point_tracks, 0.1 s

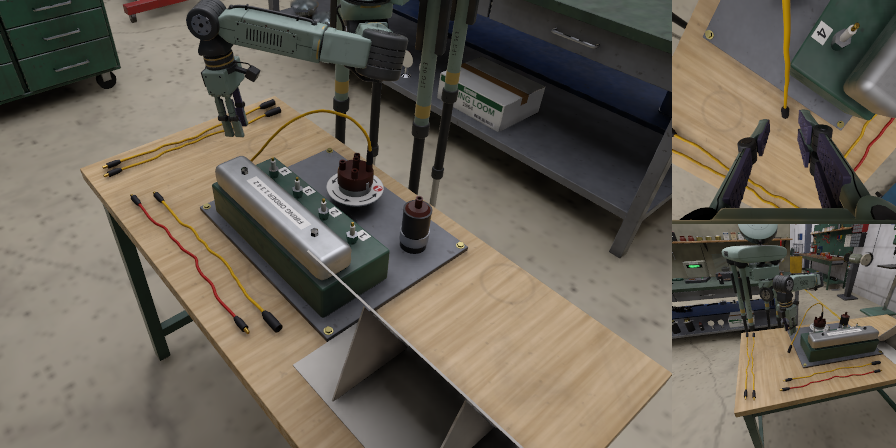R -227 -231 1302, 14 76 63, -30 64 -70, 36. Base. Camera 864, 1 -74 -67
0: (223.1, 74.9, 1.226)
1: (242.0, 116.9, 1.322)
2: (231.7, 129.4, 1.282)
base: (0.000, 0.000, 0.000)

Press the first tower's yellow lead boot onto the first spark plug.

0: (224.8, 83.1, 1.237)
1: (243.3, 124.3, 1.333)
2: (232.8, 136.9, 1.293)
